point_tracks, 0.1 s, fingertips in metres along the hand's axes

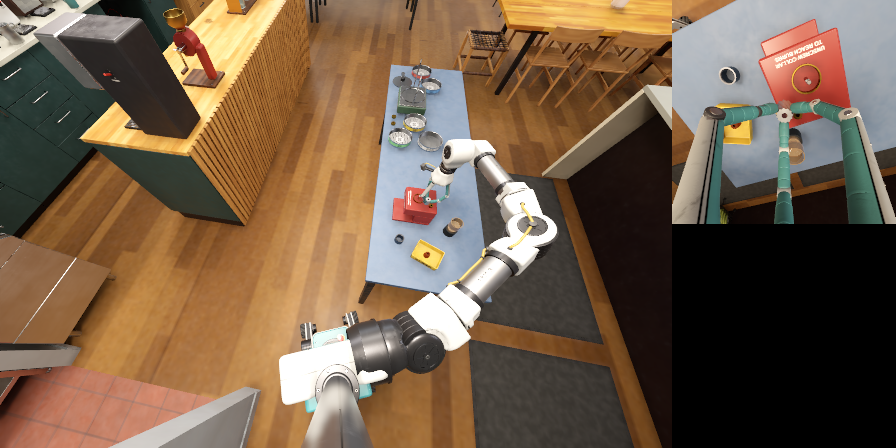R 419 -111 1052, 0 48 88, 87 -43 23, 20, tips 0 -16 199, 14 8 199, -14 8 199. Base. Camera 1085, -1 -47 -89
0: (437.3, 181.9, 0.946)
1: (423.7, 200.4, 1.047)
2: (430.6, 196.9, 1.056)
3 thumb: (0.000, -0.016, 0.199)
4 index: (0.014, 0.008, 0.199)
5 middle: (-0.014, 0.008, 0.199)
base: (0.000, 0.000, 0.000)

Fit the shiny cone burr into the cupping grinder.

0: (432.7, 172.0, 0.961)
1: (421.0, 190.3, 1.065)
2: (425.3, 188.1, 1.070)
3 thumb: (0.000, -0.009, 0.197)
4 index: (0.005, 0.003, 0.195)
5 middle: (-0.003, 0.002, 0.196)
